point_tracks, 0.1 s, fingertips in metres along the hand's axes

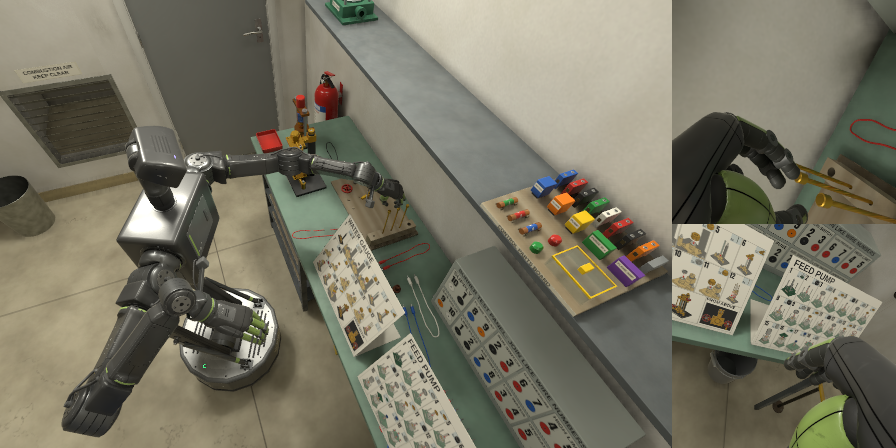R -246 270 923, -5 60 80, 100 7 1, 96, tips 15 -12 123, 21 106 124, 4 106 125, -13 107 122, -28 104 102. L 215 -79 1371, 8 40 91, -100 0 8, 21, tips 15 -29 124, 24 -64 125, 6 -65 125, -10 -40 66, -21 -39 59. Base. Camera 2114, 4 -60 -80
0: (232.9, 307.0, 0.827)
1: (219.1, 324.3, 0.923)
2: (263.3, 327.4, 0.923)
3 thumb: (0.015, -0.012, 0.123)
4 index: (0.021, 0.106, 0.124)
5 middle: (0.004, 0.106, 0.125)
6 ring: (-0.013, 0.107, 0.122)
7 little: (-0.028, 0.104, 0.102)
10: (392.6, 187.6, 1.262)
11: (385.0, 202.8, 1.373)
12: (395.6, 202.7, 1.370)
13 thumb: (0.015, -0.029, 0.124)
14 index: (0.024, -0.064, 0.125)
15 middle: (0.006, -0.065, 0.125)
16 ring: (-0.010, -0.040, 0.066)
17 little: (-0.021, -0.039, 0.059)
base: (0.000, 0.000, 0.000)

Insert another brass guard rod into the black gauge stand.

0: (232.8, 306.8, 0.828)
1: (219.1, 324.1, 0.923)
2: (263.3, 327.3, 0.923)
10: (392.4, 188.0, 1.264)
11: (384.9, 203.2, 1.375)
12: (395.4, 203.1, 1.372)
14 index: (0.024, -0.065, 0.125)
15 middle: (0.006, -0.064, 0.125)
